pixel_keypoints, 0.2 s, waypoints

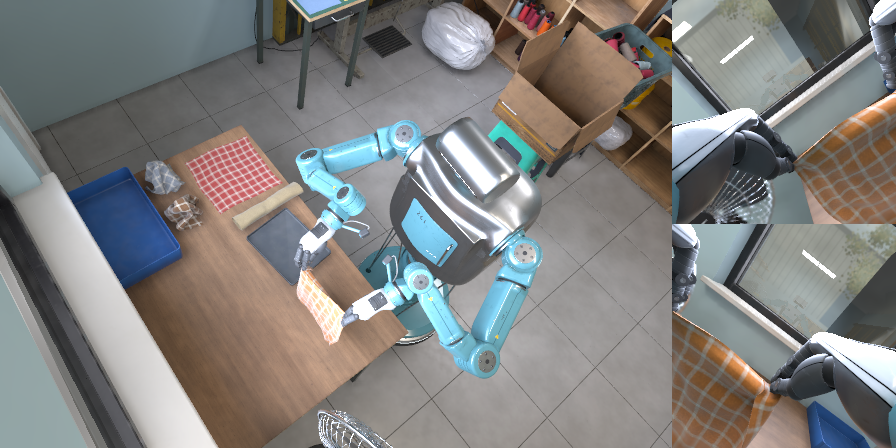R -89 114 1310, -36 74 57, -65 25 -72, 0, tips 17 41 125, 21 48 125, 7 48 126. L 27 252 1251, -53 53 66, 65 -24 72, 0, tips 10 -40 124, 21 -43 123, 9 -51 127. Base. Camera 1505, 13 -48 -87

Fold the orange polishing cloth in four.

R481513500469558500464561500t502529487i498483492m498489494 L536613500513638502506645497t508473488i497513494m496514493 B500500500
